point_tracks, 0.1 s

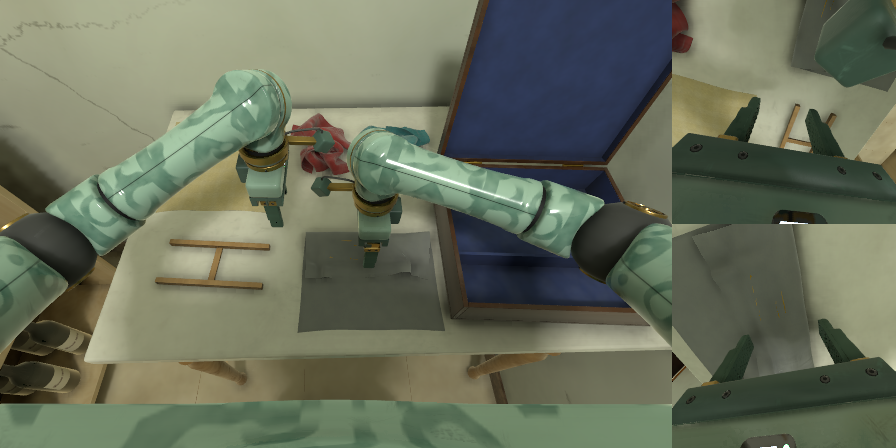R 60 29 605, 1 54 84, 1 -84 54, 85. L -101 -34 568, 0 53 85, -1 85 -53, 60. Base. Head 0 58. Camera 565, 0 -53 -85
0: (372.8, 200.0, 0.505)
1: (368.2, 264.1, 0.577)
2: (365.8, 215.4, 0.634)
10: (265.5, 155.4, 0.466)
11: (275.4, 222.8, 0.547)
12: (279.9, 185.6, 0.589)
base: (0.000, 0.000, 0.000)
head: (0.001, 1.012)

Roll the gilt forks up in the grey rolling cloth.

0: (371.7, 204.7, 0.514)
1: (367.2, 267.3, 0.586)
2: (364.8, 218.6, 0.643)
10: (265.7, 155.4, 0.466)
11: (275.5, 222.8, 0.547)
12: (280.0, 185.6, 0.589)
